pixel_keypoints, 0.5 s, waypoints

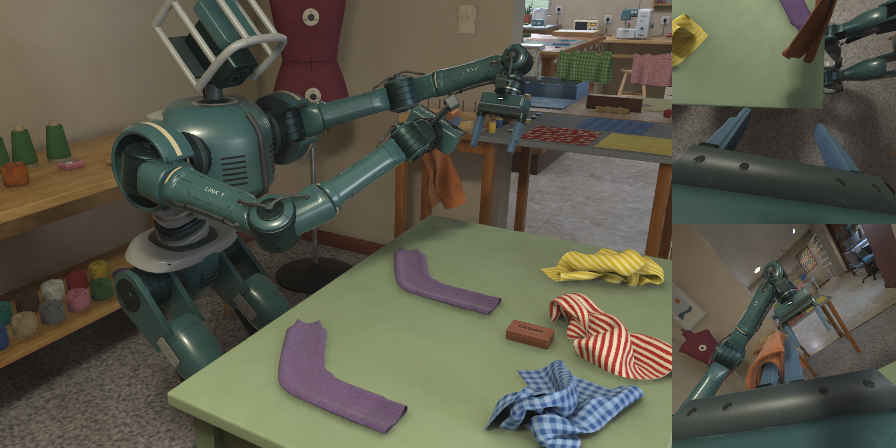R 252 -222 1384, 55 -32 77, 77 56 -31, 4. L 373 -188 1537, -28 96 3, -73 -23 64, 88. Base. Camera 1362, -2 -94 -35

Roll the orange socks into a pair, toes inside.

R593366501613342500618352504 L669309500 B500500500
